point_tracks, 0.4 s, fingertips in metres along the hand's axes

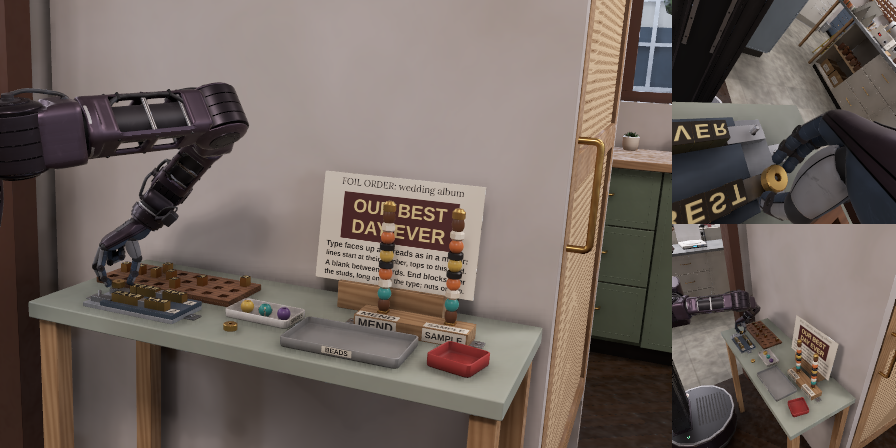R -402 103 1445, -5 98 21, -97 1 -26, 26, tips 12 20 104, 19 58 105, 5 58 105, -9 36 47, -18 35 43. Base. Camera 462, 5 -98 -21
0: (117.1, 215.4, 1.419)
1: (130.7, 278.4, 1.451)
2: (104.8, 279.1, 1.439)
3 thumb: (0.012, 0.020, 0.104)
4 index: (0.019, 0.058, 0.105)
5 middle: (0.005, 0.058, 0.105)
6 ring: (-0.009, 0.036, 0.047)
7 little: (-0.018, 0.035, 0.043)
base: (0.000, 0.000, 0.000)

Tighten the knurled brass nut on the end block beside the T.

0: (116.5, 215.7, 1.418)
1: (125.5, 276.0, 1.465)
2: (108.9, 282.1, 1.423)
4 index: (0.019, 0.059, 0.105)
6 ring: (-0.009, 0.034, 0.054)
7 little: (-0.018, 0.033, 0.049)
